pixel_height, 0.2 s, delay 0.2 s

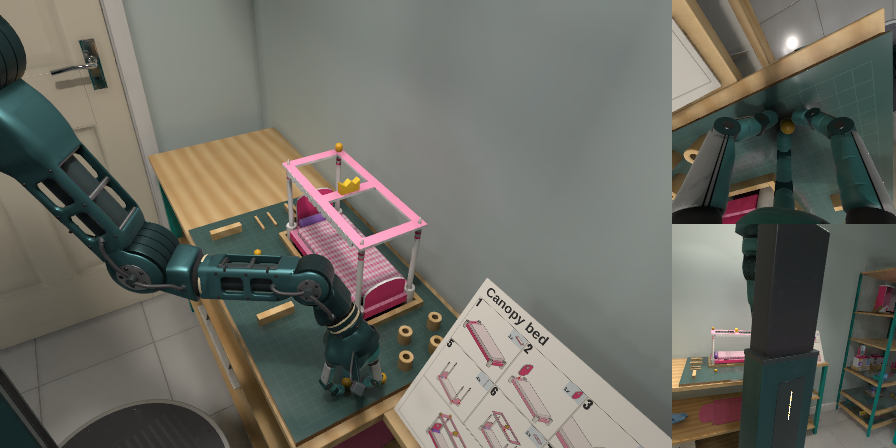R 39 756 490, 1 100 0, -91 1 42, 21, tips 0 -18 153, 17 10 153, -16 9 153. Base. Camera 790, 1 62 78, 100 -2 0

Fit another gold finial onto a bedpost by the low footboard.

R348381034500500500479t500519491i477486486m523486486 B500500500
